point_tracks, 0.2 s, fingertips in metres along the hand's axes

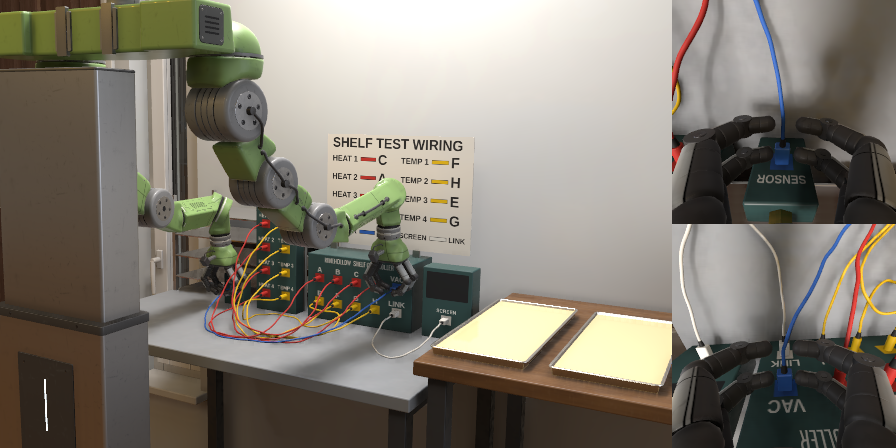R 137 177 1882, 5 97 25, -85 -9 51, 19, tips 18 -19 130, 18 17 130, -18 19 130, -18 -19 130. L -317 201 2145, 5 97 25, -88 -8 48, 19, tips 18 19 130, 18 -17 130, -18 -19 130, -18 19 130. Base. Camera 1351, 1 -99 -14
0: (388.2, 247.5, 1.852)
1: (396.6, 294.4, 1.872)
2: (382.8, 292.2, 1.892)
3 thumb: (0.018, -0.019, 0.130)
4 index: (0.018, 0.017, 0.130)
5 middle: (-0.018, 0.019, 0.130)
6 ring: (-0.018, -0.019, 0.130)
10: (220.8, 253.1, 2.114)
11: (218.9, 292.2, 2.154)
12: (230.0, 294.0, 2.135)
13 thumb: (0.018, 0.019, 0.130)
14 index: (0.018, -0.017, 0.130)
15 middle: (-0.018, -0.019, 0.130)
16 ring: (-0.018, 0.019, 0.130)
base: (0.000, 0.000, 0.000)

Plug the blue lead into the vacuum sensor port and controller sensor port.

0: (384.0, 241.6, 1.820)
1: (393.8, 289.4, 1.839)
2: (377.0, 287.0, 1.861)
3 thumb: (0.018, -0.023, 0.131)
4 index: (0.018, 0.023, 0.131)
5 middle: (-0.018, 0.022, 0.131)
6 ring: (-0.018, -0.023, 0.131)
10: (212.2, 244.8, 2.086)
11: (210.2, 284.5, 2.128)
12: (222.7, 286.5, 2.105)
13 thumb: (0.018, 0.022, 0.131)
14 index: (0.018, -0.023, 0.131)
15 middle: (-0.018, -0.022, 0.131)
16 ring: (-0.018, 0.022, 0.131)
